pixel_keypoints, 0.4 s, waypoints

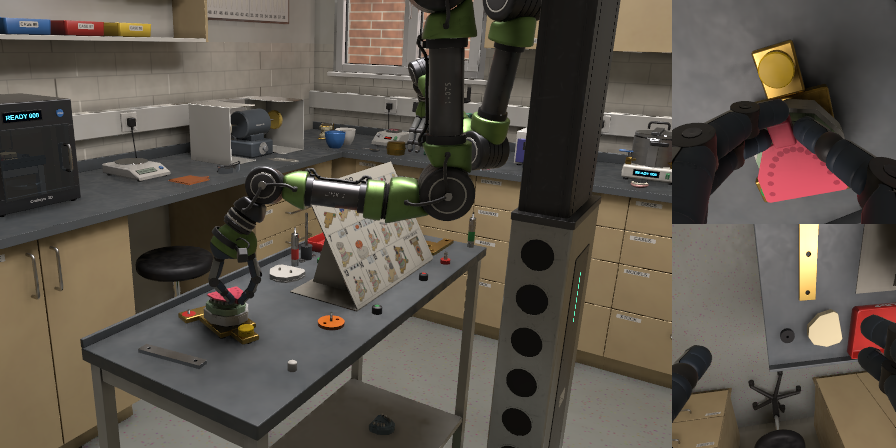R 264 -238 1856, -12 97 20, -50 12 -86, 99, tips 0 -58 146, 12 58 147, -12 58 147. L -199 146 1222, 2 95 31, -96 10 -26, 8, tips 0 15 145, 12 -6 146, -12 -15 147. Base. Camera 590, 2 -96 -29

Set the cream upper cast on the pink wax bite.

R581382506581444494546422531t500500500i500500500m500500500 L397503493391590492412586495t500505500i500487501m500495500 B500500500
